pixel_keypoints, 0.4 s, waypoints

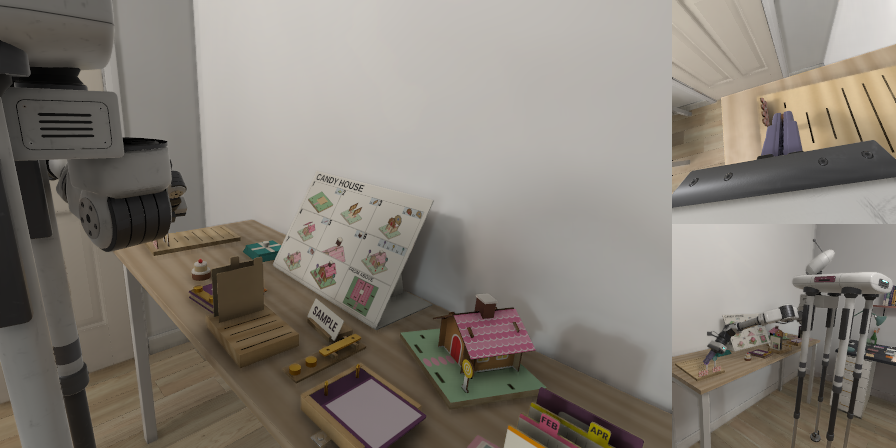R -577 0 1333, -44 52 73, 80 -14 58, 3. Base. Camera 1301, 4 -96 -29

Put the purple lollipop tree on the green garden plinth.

R332459496326490499330489494 B500500500
